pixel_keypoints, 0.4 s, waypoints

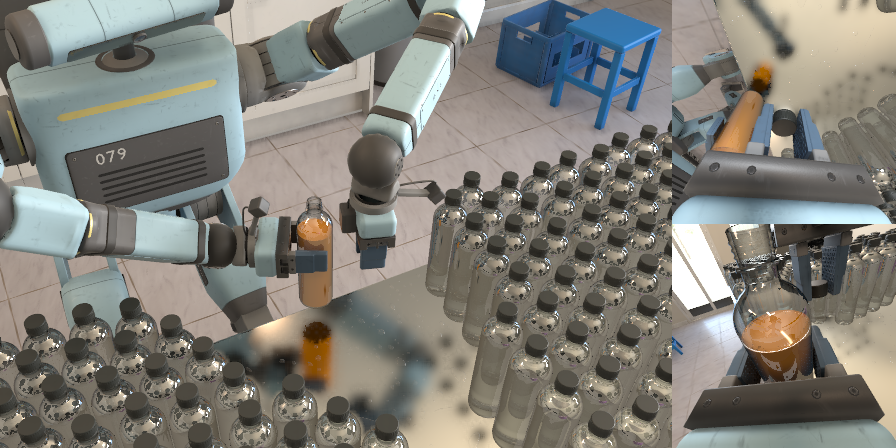R -25 38 1181, 100 1 0, -1 64 -76, 56. L 53 45 1115, -1 77 64, 14 64 -76, 27. Camera 951, 1 -76 -64

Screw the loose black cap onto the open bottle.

R411531500484512498483554502 L518369459518476471517463453
